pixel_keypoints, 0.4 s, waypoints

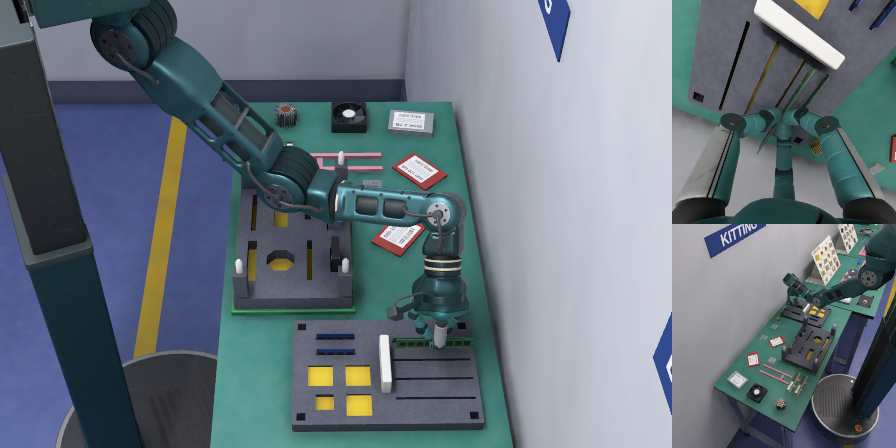R 169 194 1599, -2 70 71, -2 -71 70, 1, tips 0 -12 152, 6 3 152, -6 3 152. Base. Camera 1351, 1 -70 -71

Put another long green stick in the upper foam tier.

R602604506596677507595665505t500509496i489493492m511493492 B500500500
